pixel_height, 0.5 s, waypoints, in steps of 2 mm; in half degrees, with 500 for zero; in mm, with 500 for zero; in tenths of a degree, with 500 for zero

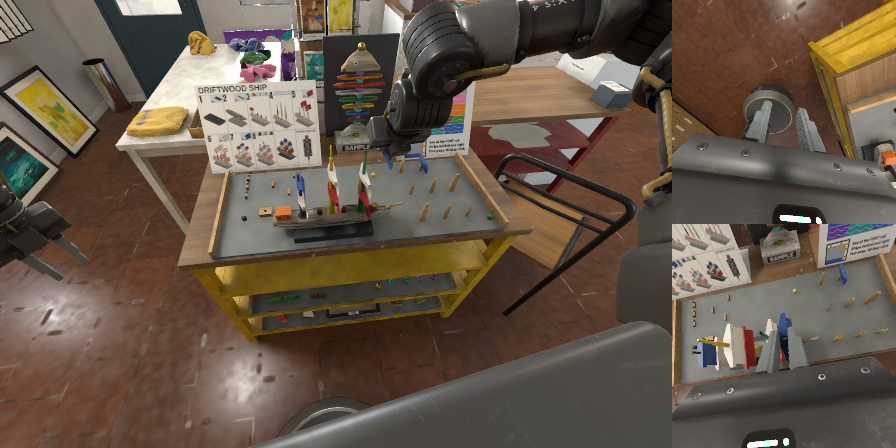R 114 346 527, -5 76 65, 99 -4 13, 12. L -530 453 275, 12 99 -8, 55 1 84, 35. Base. Camera 1454, 0 76 64, 100 0 0

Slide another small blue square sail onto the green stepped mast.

R380146556500500500488 L067265501 B500500501
